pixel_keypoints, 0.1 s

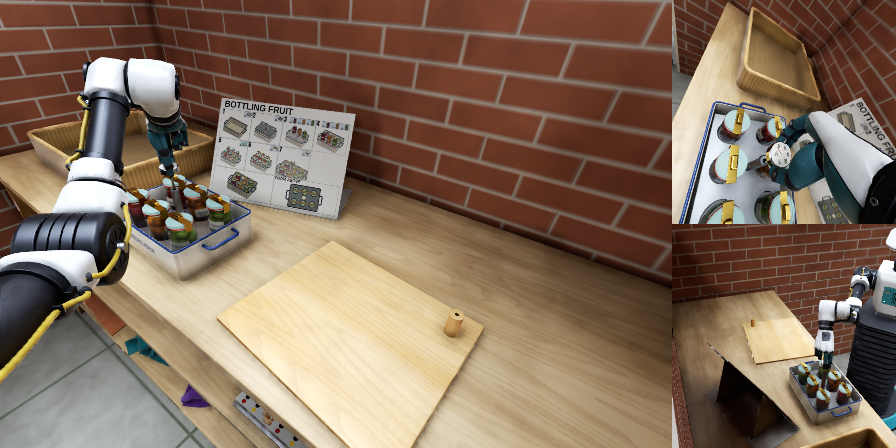R -380 -132 746, -4 82 57, -46 -52 72, 34, tips 16 20 124, 24 70 126, 7 69 125, -10 43 55, -22 42 51. Base. Camera 525, 4 -83 -56

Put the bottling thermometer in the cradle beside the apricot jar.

R319335503334419510333409495t501516497i499490498m500495498r500499501l500500500 B500500500
